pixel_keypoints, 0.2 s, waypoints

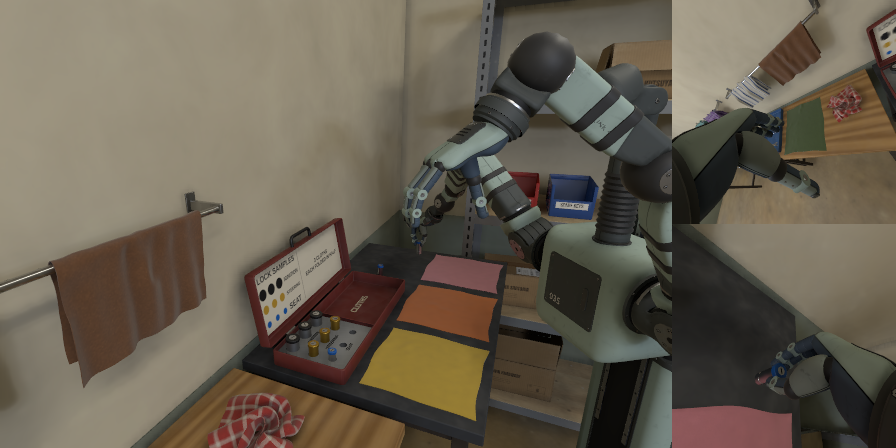R 314 71 1499, 2 95 30, -58 -24 78, 11, tips 12 26 105, 21 49 106, 5 50 105, -8 34 49. L 142 -13 508, 2 95 30, 99 -7 14, 81, tips 13 10 103, 18 -89 104, 3 -89 105, -11 -90 102. Base. Camera 616, -2 -95 -30

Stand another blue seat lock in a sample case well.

R582471484582518488578517482t501509498i499493498m500496499r500501499 L615339500645479500571487500 B500500500
